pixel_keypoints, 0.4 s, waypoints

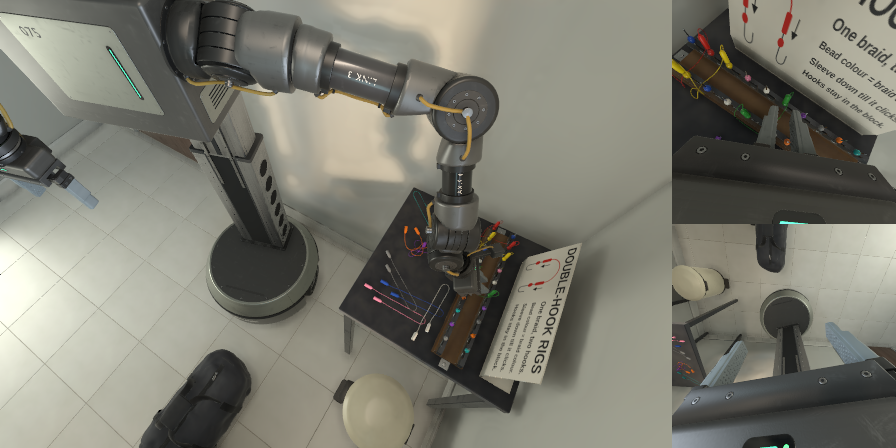R -519 -55 623, 3 49 87, -97 -21 15, 110. L 371 154 831, 66 46 59, -16 86 -49, 18. Base. Camera 1689, -3 -49 -87

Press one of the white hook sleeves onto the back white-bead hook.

R172391500 L624568431630600473624578473
